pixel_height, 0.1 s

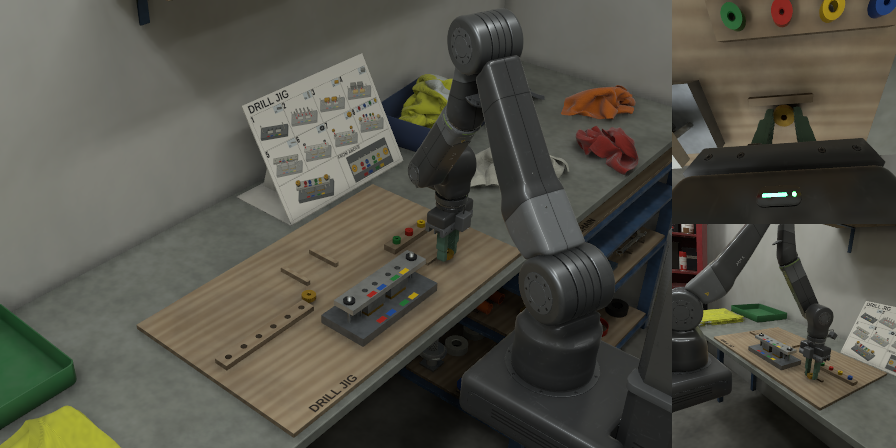R 244 1131 1608, 0 100 0, 66 0 75, 27. Base. Camera 1163, 0 55 84, 100 0 0

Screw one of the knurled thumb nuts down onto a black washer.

R445245047500491500473 B500500500
